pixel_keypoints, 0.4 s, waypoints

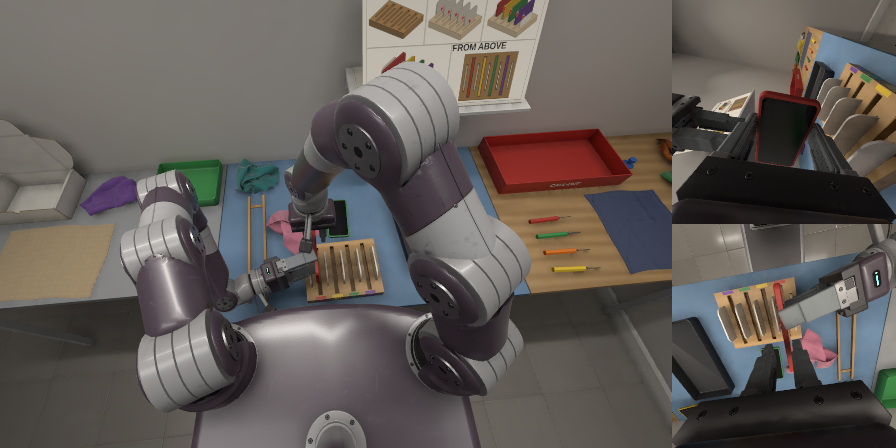R -50 29 718, 0 49 87, -99 11 -6, 25. L -61 99 760, 93 -32 19, -1 49 87, 70. Base. Head -3 60. Camera 1676, 0 -50 -87

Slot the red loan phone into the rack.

R472478502485516501466519501 L430581498476564492474548508 B500500500 E500499
